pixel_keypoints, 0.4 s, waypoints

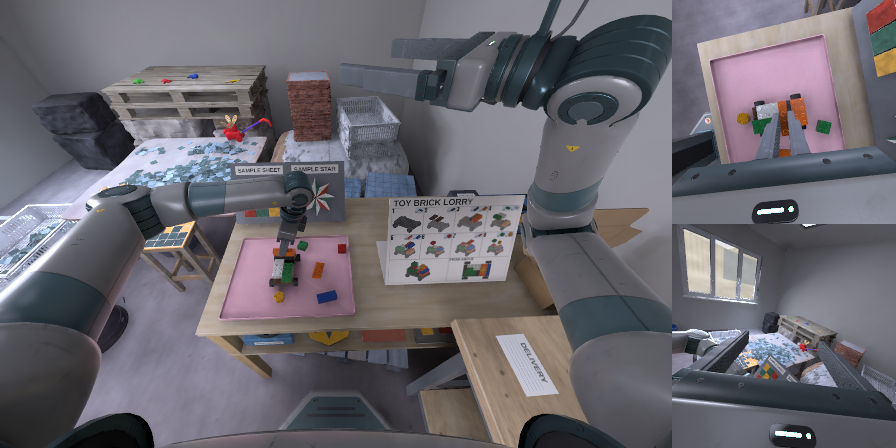R 61 -250 343, -76 -42 49, 64 -62 46, 128. L -172 82 729, -30 64 70, 2 -73 68, 15. Head 0 47. Camera 712, 0 -68 -74

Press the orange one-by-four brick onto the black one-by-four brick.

R619264500509278500563236500 L452505535447536524446543538
